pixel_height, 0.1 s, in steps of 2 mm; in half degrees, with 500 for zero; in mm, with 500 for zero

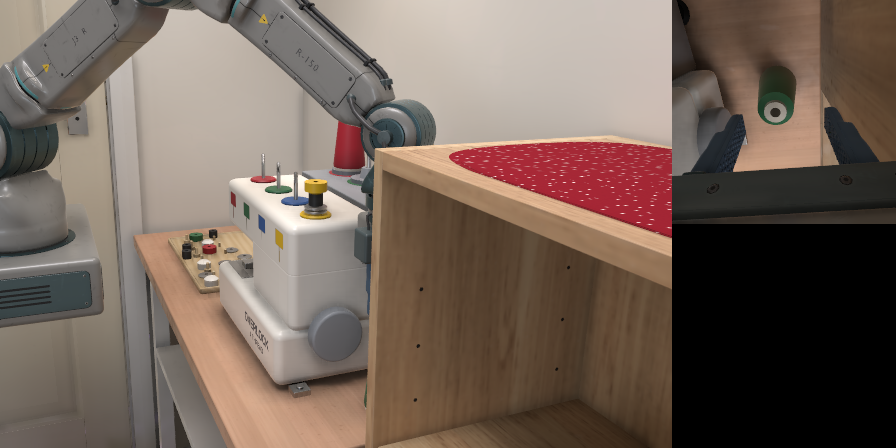R 72 333 764, 0 100 -1, 39 0 -92, 71. Camera 1160, 0 27 96, 100 -2 0

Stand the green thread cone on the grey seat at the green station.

R390324408
